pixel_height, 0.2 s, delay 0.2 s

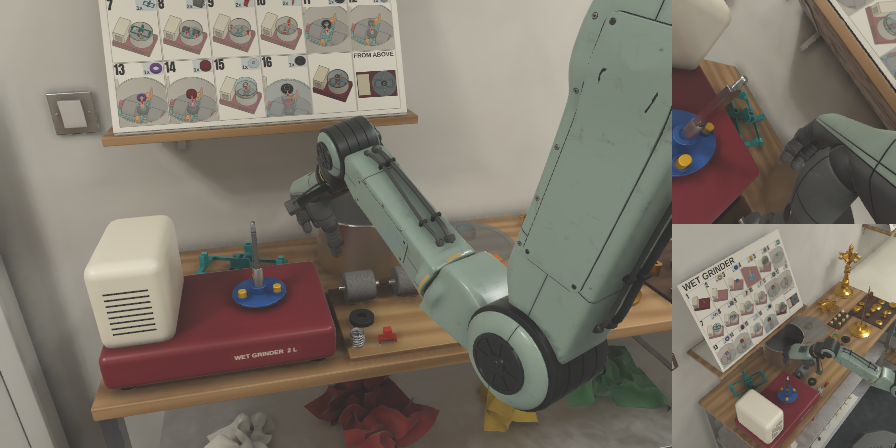R -35 403 803, 14 96 24, -52 -14 85, 72, tips 19 11 149, 27 102 150, 5 102 150, -16 103 145. Base. Camera 562, -1 43 90, 100 3 0

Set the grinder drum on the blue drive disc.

R336226161501524510469t500516500i500482500m500482500r500482500 B500500500
